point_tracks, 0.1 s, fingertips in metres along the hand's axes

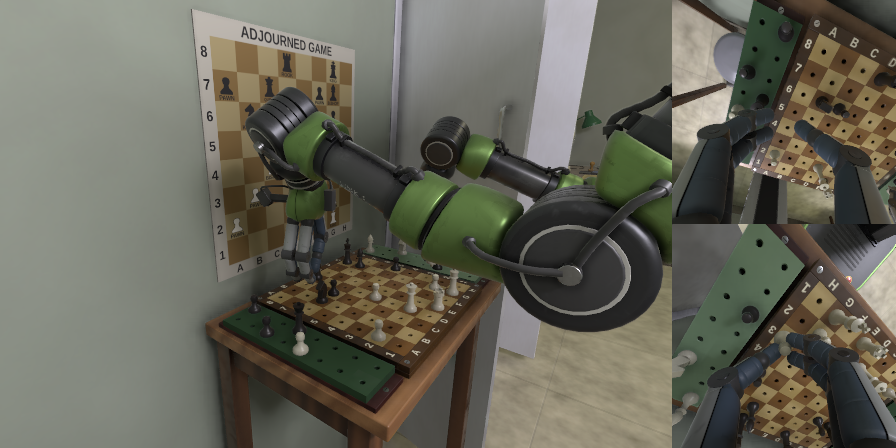R 199 60 774, 4 98 18, 12 17 -98, 4, tips 0 -10 145, 12 11 147, -12 10 146. L -43 73 590, -1 96 28, 36 -25 90, 22, tips 0 20 146, 12 -19 146, -12 -19 146. Base. Camera 327, 0 -96 -28
0: (429.3, 194.7, 0.752)
1: (426.7, 249.7, 0.785)
2: (430.8, 252.5, 0.762)
3 thumb: (0.000, -0.010, 0.145)
4 index: (0.012, 0.011, 0.147)
5 middle: (-0.012, 0.010, 0.146)
10: (307.7, 195.0, 0.557)
11: (313.6, 263.2, 0.609)
12: (302.6, 272.7, 0.571)
13 thumb: (0.000, 0.020, 0.146)
14 index: (0.012, -0.019, 0.146)
15 middle: (-0.012, -0.019, 0.146)
base: (0.000, 0.000, 0.000)

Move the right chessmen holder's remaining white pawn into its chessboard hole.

0: (423.7, 201.3, 0.748)
1: (421.4, 256.5, 0.779)
2: (424.9, 259.1, 0.759)
3 thumb: (0.000, -0.009, 0.144)
4 index: (0.012, 0.008, 0.146)
5 middle: (-0.012, 0.009, 0.146)
10: (296.0, 210.9, 0.531)
11: (304.3, 280.5, 0.583)
12: (291.2, 291.8, 0.546)
